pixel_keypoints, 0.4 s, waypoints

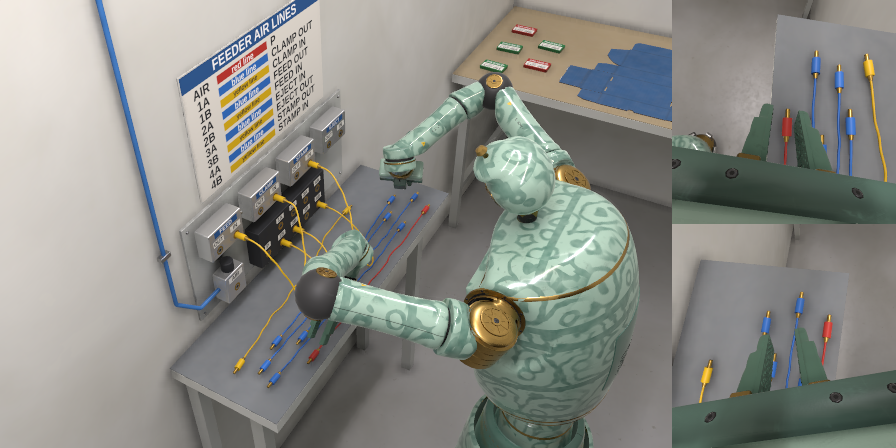R 184 -118 1938, 14 22 97, 98 8 -16, 24. L -39 251 1585, -36 92 15, -79 -39 48, 24. Base. Camera 1311, -3 -75 -66

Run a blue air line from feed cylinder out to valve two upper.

R556433535559447533573452529 L472587533449655527465665530 B500500500
